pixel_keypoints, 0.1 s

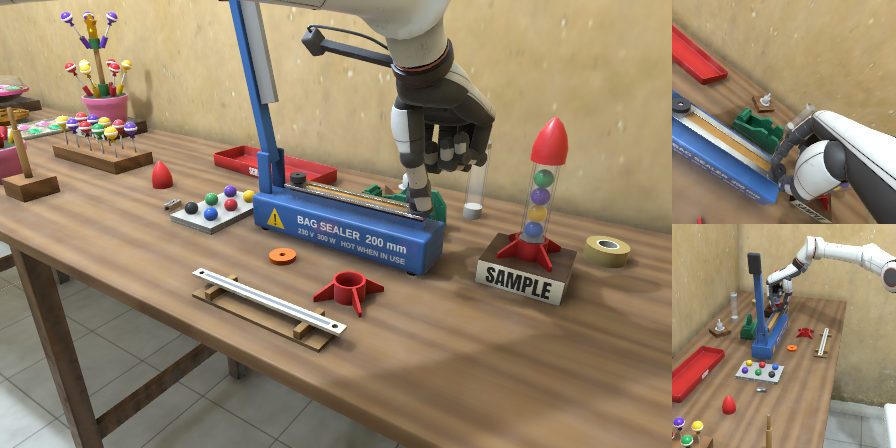R 117 -39 647, 0 91 42, 53 -36 77, 0, tips 6 49 176, 37 78 178, 10 63 99, -14 58 89, -30 58 79. Base. Camera 344, 0 -91 -42

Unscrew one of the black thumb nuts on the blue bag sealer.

R590328501580461501585455501t495499500i504501500m500500500r500500500l500500500 B500500500
